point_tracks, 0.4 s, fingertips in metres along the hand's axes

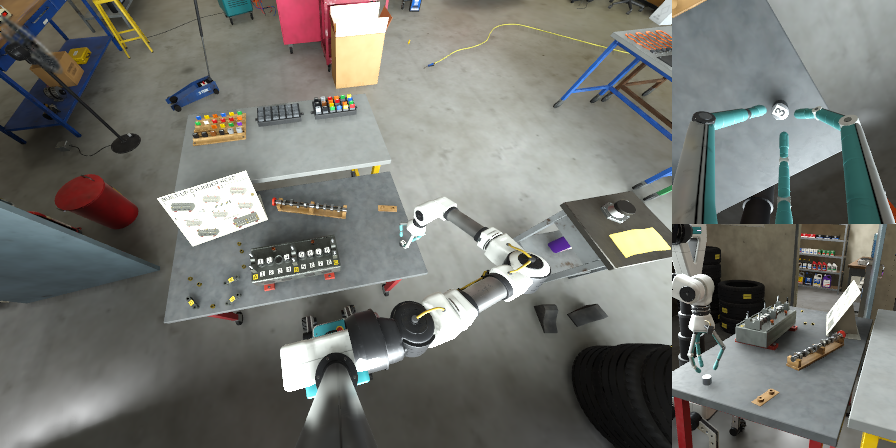R 364 86 1154, 0 46 89, 59 72 -37, 45, tips 0 -38 199, 21 12 199, -21 12 199. Base. Camera 1136, -1 -46 -89
0: (412.7, 229.6, 1.048)
1: (401.2, 235.0, 1.167)
2: (410.1, 244.4, 1.142)
3 thumb: (0.000, -0.038, 0.199)
4 index: (0.021, 0.012, 0.199)
5 middle: (-0.021, 0.012, 0.199)
base: (0.000, 0.000, 0.000)

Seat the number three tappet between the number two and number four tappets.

0: (410.2, 232.8, 1.080)
1: (399.3, 237.6, 1.199)
2: (407.8, 246.8, 1.175)
4 index: (0.021, 0.013, 0.199)
